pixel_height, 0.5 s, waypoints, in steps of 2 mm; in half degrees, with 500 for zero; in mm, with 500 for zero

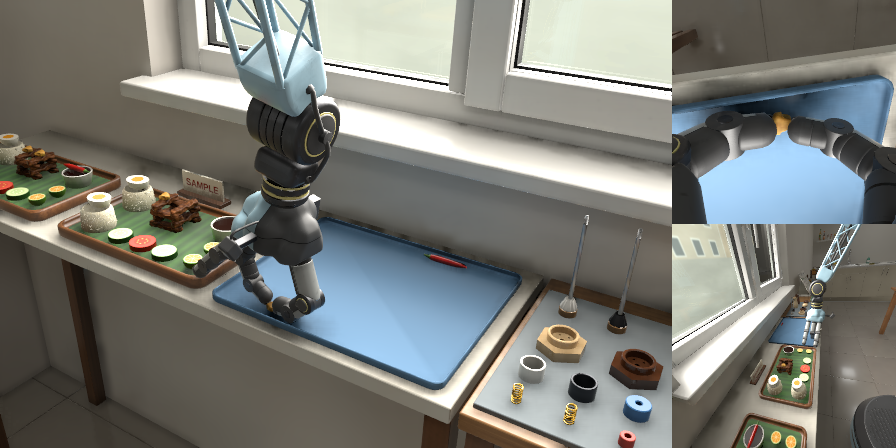R -81 522 781, -13 99 11, -74 -17 64, 8, tips 0 -18 158, 30 114 166, 0 13 161, -30 117 164. Camera 1336, 1 45 89, 100 -2 0

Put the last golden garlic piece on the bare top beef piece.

R261279420500500500492t500502499i500502498m500497498r500502498
